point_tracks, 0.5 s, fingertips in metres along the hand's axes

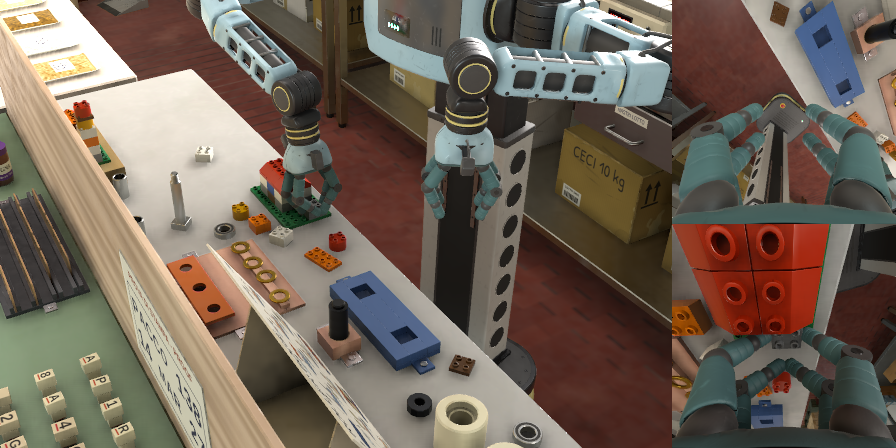R -39 -30 1569, 14 89 43, 87 -32 38, 28, tips 18 -19 130, 19 25 131, -19 7 127, -19 -5 127. L 186 -30 1274, 2 82 57, -100 -3 8, 44, tips 19 30 131, 19 -30 131, -19 -30 131, -19 30 131. Base. Camera 899, -2 -82 -57
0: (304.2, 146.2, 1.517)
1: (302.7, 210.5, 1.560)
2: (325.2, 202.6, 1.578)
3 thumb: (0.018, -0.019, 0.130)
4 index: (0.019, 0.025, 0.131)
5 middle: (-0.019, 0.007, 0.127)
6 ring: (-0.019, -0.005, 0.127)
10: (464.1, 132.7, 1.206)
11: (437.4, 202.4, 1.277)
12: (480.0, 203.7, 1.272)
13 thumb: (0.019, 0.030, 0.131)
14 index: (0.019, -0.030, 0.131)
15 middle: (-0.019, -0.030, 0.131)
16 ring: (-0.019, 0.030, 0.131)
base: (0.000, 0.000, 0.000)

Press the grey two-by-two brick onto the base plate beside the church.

0: (303.7, 135.9, 1.507)
1: (297.8, 202.6, 1.545)
2: (329.4, 191.8, 1.570)
3 thumb: (0.018, -0.030, 0.131)
4 index: (0.019, 0.032, 0.131)
5 middle: (-0.019, 0.028, 0.131)
6 ring: (-0.019, -0.028, 0.130)
10: (464.0, 132.5, 1.206)
11: (437.2, 202.2, 1.277)
12: (480.1, 203.5, 1.272)
13 thumb: (0.019, 0.031, 0.131)
15 middle: (-0.019, -0.031, 0.131)
16 ring: (-0.019, 0.031, 0.131)
